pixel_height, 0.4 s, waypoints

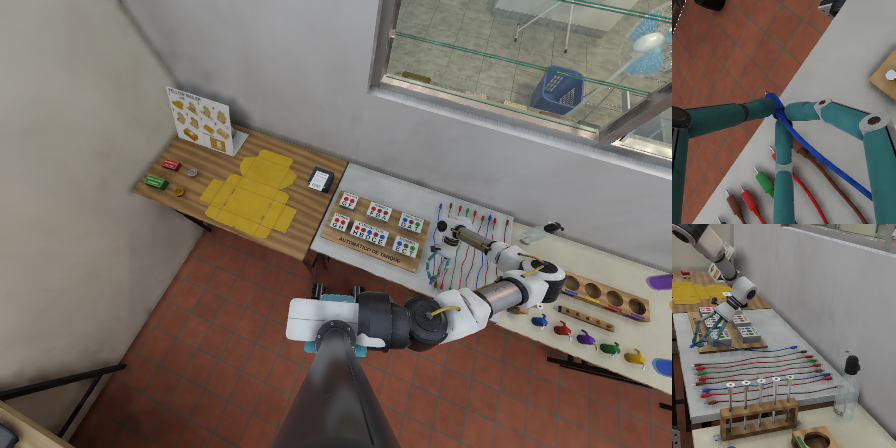R 457 1139 161, -21 73 -65, 23 68 70, 6, tips 0 -15 200, 6 4 200, -6 4 200. Base. Camera 1219, -1 93 36, 100 1 0

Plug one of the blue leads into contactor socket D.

R444254191517470497494t500507498i497495499m502495499 B500500500
